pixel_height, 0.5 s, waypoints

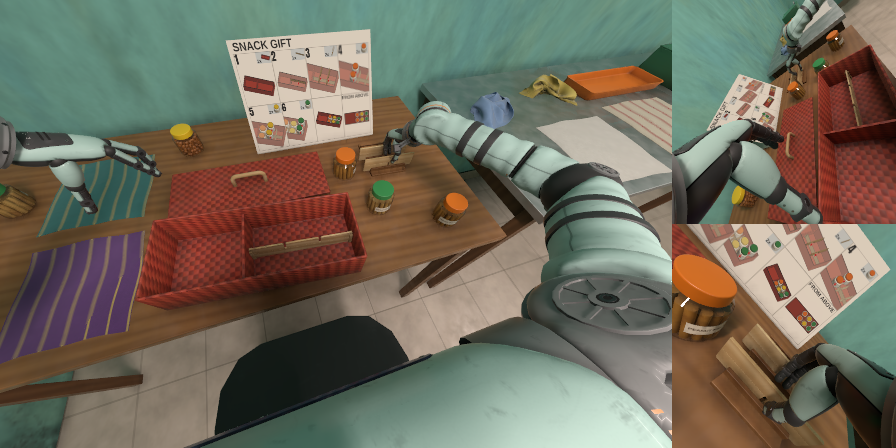R 189 488 544, 0 100 0, -32 0 95, 26, tips 12 20 104, 18 58 106, 4 59 105. L -326 290 231, 0 100 0, -62 0 -79, 81, tips 13 10 103, 18 -89 104, 3 -90 105. Base. Head -17 52. Camera 543, 3 86 51, 100 -4 0

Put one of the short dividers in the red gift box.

R388157046500500500498t500503500i500497500m500498500 L123187252t500500500i500500500m500500500 B500500500
